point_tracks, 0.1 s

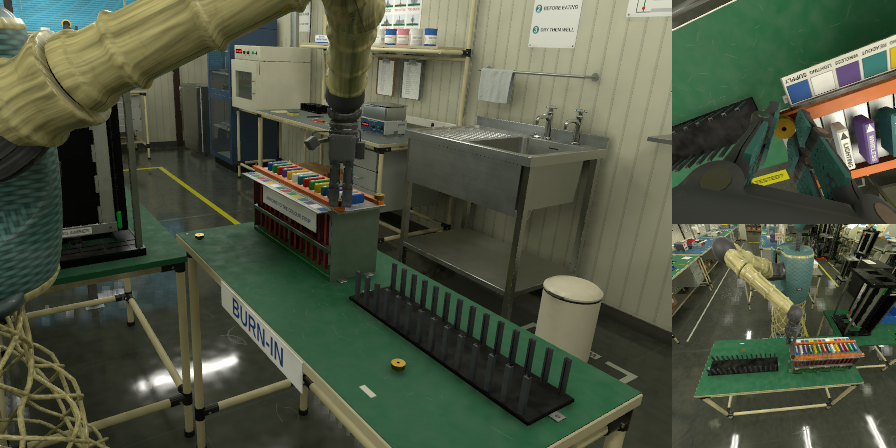R 11 -61 1206, -4 95 32, 7 -31 95, 21. Base. Camera 538, 4 -95 -32
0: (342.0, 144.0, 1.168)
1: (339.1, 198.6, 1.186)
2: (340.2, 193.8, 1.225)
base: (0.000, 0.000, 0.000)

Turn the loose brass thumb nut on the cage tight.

0: (342.3, 143.7, 1.167)
1: (337.7, 196.8, 1.197)
2: (342.1, 195.0, 1.213)
